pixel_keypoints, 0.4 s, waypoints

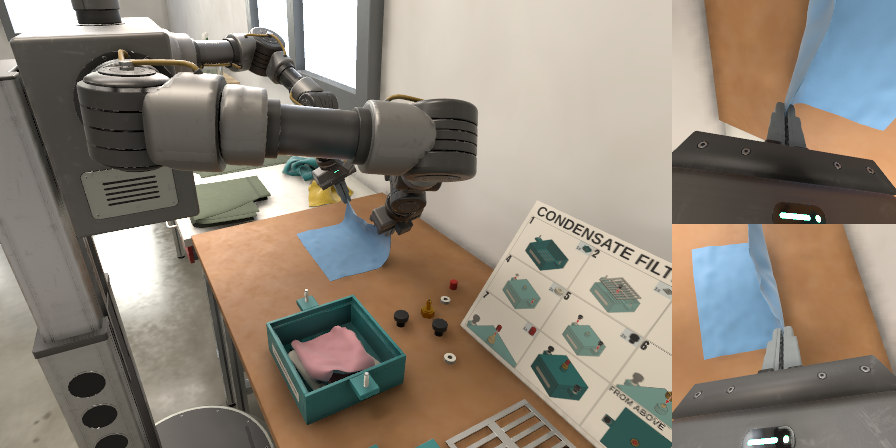R 131 15 1065, -8 40 91, 90 -37 24, 2. L 28 -76 1258, 35 74 58, -85 51 -14, 2. Base. Camera 1454, 0 -88 -48

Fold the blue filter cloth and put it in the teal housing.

R544483486531517486541510488 L482415491496467492500463491 B500500500
